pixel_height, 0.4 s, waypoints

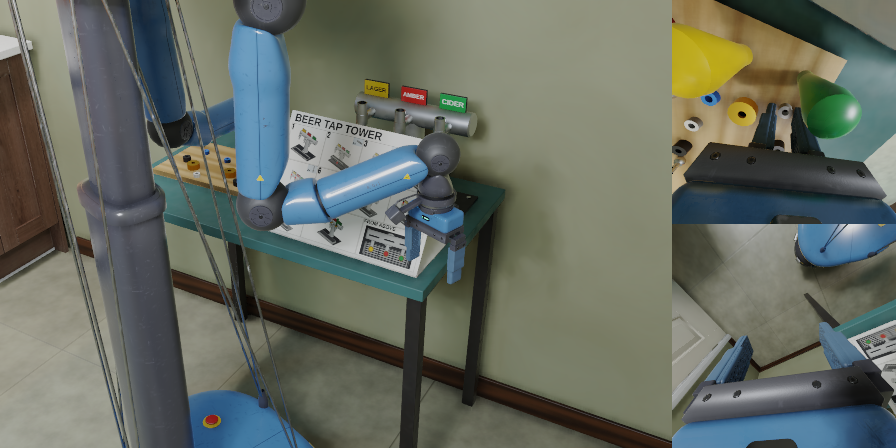R 176 783 1197, 2 100 0, -64 1 76, 94. L -212 937 1832, -1 100 0, -33 0 -94, 24. Base. Camera 969, 0 50 86, 100 1 0

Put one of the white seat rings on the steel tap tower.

R432263186501500500500 L258181037500500499476 B500500500
